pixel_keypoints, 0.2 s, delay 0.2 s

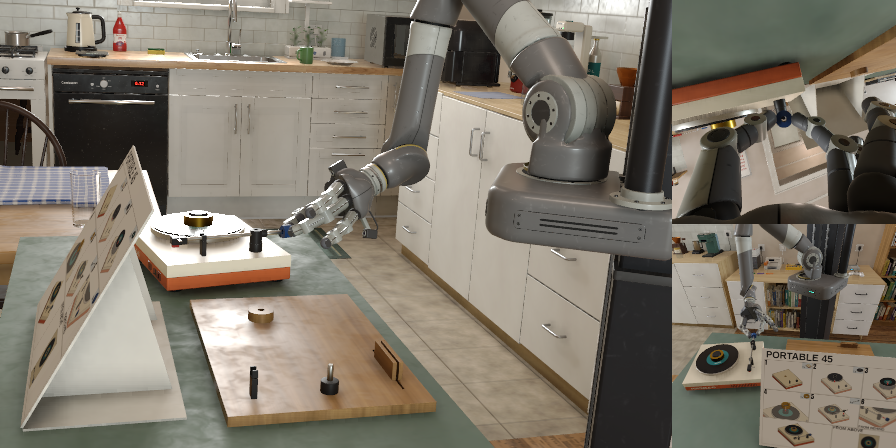R -77 8 1650, -77 49 -41, 46 -2 -89, 19, tips 0 -22 176, 30 106 170, 0 20 178, -30 107 170. Camera 517, 6 -97 -25

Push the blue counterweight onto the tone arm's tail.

R503460498451506493456507502t500503499i500500501m500494498r500499500
